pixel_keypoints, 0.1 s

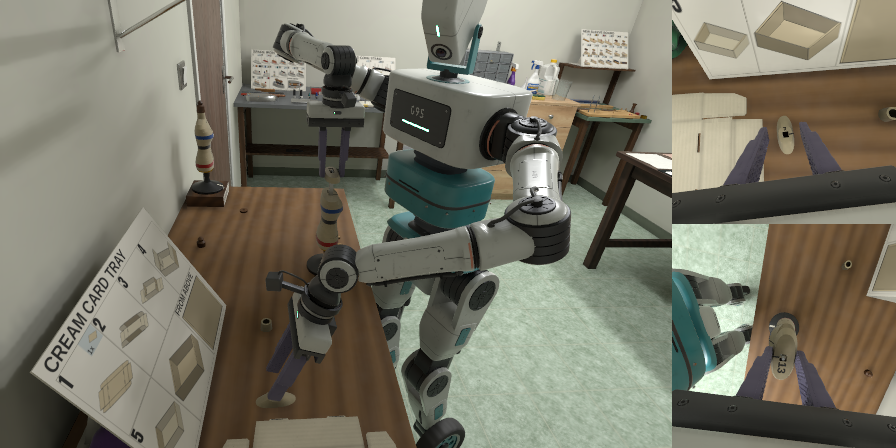R -10 -131 1023, -6 87 49, -98 3 -17, 37. L -109 280 744, -44 82 37, -18 -49 86, 50. Base. Camera 667, 7 -87 -48

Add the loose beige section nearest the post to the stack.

R498354504504424503486424505 L466658500 B500500500
